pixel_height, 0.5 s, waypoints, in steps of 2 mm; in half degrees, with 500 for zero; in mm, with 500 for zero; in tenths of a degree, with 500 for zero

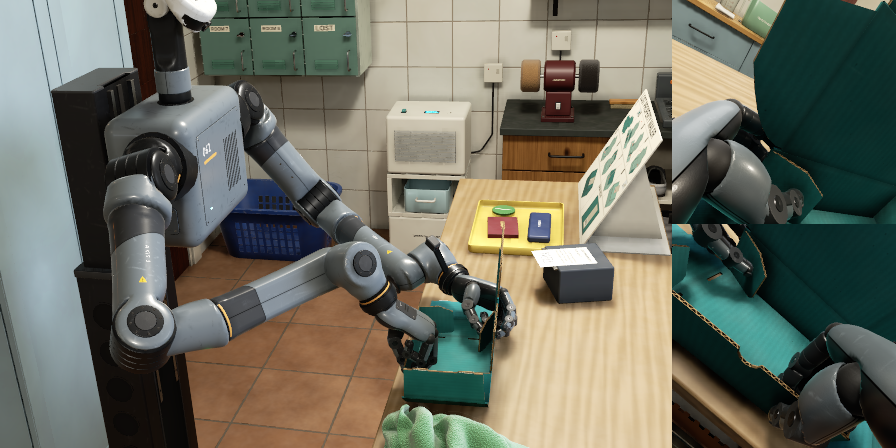R 85 812 1266, -8 100 2, 99 8 -12, 0, tips 16 39 122, 24 53 123, 6 52 123, -14 42 57. L 238 806 1369, -9 35 -93, -99 2 10, 20, tips 17 -30 122, 26 -73 124, 6 -61 123, -13 -40 62. Base. Camera 1688, -2 39 92, 100 5 0

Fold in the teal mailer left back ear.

R409371432501500502500t505530485i499486493m500485492r500499501 L493327440500499501534t499520502i501488501m500477500r500500503 B500500500
